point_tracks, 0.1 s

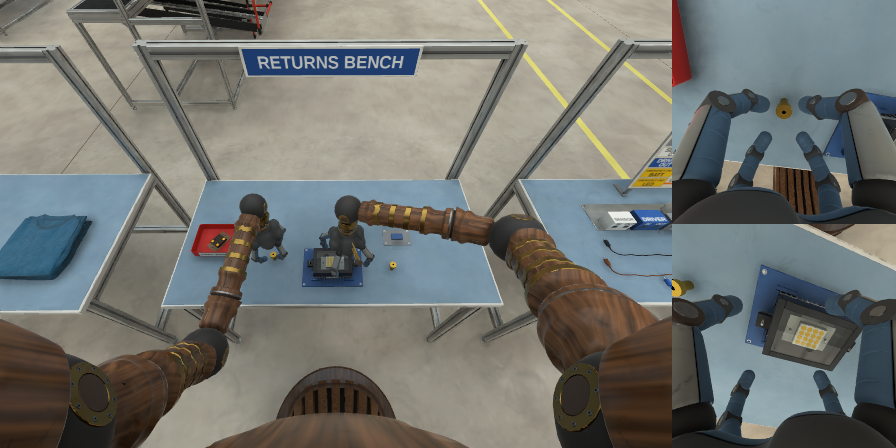R 36 115 1025, 0 56 83, -90 -37 24, 146, tips 0 -82 179, 82 0 179, 0 83 179, -82 0 179. L -254 104 1077, 0 56 83, 57 -68 46, 60, tips 0 40 179, 40 0 179, 0 -40 179, -40 0 179. Base. Camera 1025, 0 -56 -83
0: (345.6, 237.2, 0.925)
1: (365.0, 262.4, 1.005)
2: (325.0, 245.1, 1.045)
3: (0.000, -0.082, 0.179)
4: (0.082, 0.000, 0.179)
5: (0.000, 0.083, 0.179)
6: (-0.082, 0.000, 0.179)
10: (264.0, 233.3, 0.977)
11: (277.3, 242.1, 1.095)
12: (263.6, 256.8, 1.059)
13: (0.000, 0.040, 0.179)
14: (0.040, 0.000, 0.179)
15: (0.000, -0.040, 0.179)
16: (-0.040, 0.000, 0.179)
base: (0.000, 0.000, 0.000)

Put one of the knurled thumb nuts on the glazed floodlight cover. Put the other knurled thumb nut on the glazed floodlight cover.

0: (353.0, 236.9, 0.924)
1: (370.8, 259.0, 1.011)
2: (332.2, 248.5, 1.036)
3: (0.000, -0.078, 0.179)
4: (0.069, 0.000, 0.178)
5: (0.000, 0.070, 0.179)
6: (-0.070, 0.000, 0.179)
10: (263.9, 233.2, 0.977)
11: (277.2, 242.0, 1.095)
12: (263.5, 256.8, 1.058)
